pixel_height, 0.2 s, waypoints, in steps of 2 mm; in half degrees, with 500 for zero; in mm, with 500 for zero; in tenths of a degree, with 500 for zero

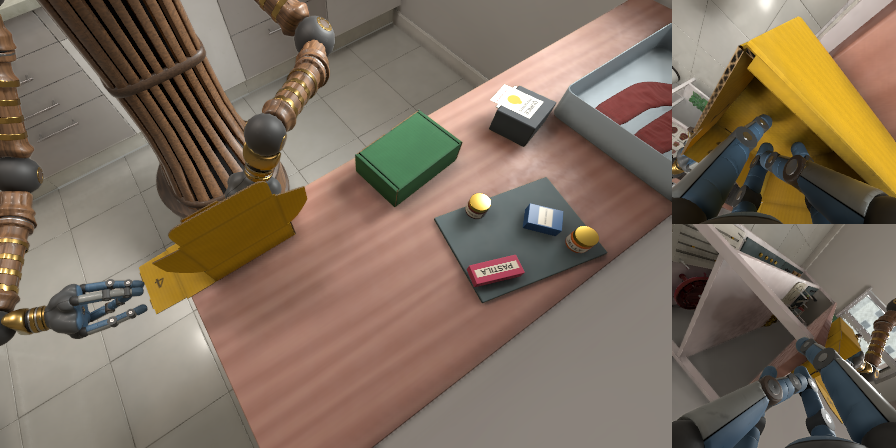R -587 843 242, 88 34 33, 32 -94 12, 0, tips 0 27 161, 32 5 189, -1 36 190, -33 4 190. L -284 767 399, -37 89 -26, 75 45 49, 0, tips 0 -28 160, 31 -6 189, -1 -37 190, -32 -3 189. Base. Camera 1575, -7 89 46, 100 8 0

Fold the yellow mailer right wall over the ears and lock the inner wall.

R140296361500500501500t500501498i500500500m500497500r501499500 L247228399505500502500t500498499i503503501m500502500r496515501 B500500500
